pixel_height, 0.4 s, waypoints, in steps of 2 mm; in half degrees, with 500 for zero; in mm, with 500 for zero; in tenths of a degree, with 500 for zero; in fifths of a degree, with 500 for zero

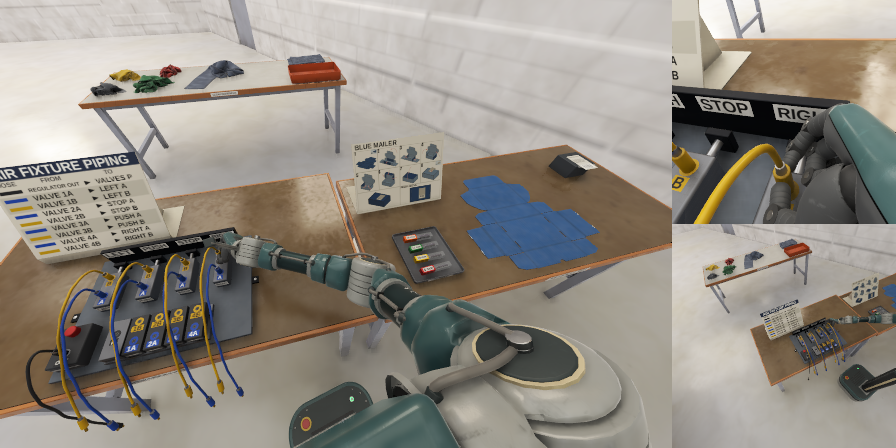R -389 640 392, -68 72 -15, -23 -1 97, 2, tips 19 35 106, 19 59 108, 6 43 68, -10 40 61, -20 36 57. Base. Head -23 50. Camera 1563, 0 77 64, 100 0 0

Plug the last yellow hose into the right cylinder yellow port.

R221258452501500501498t503523485i504477483m500500501r500500499l501500500 B500500500 E500499
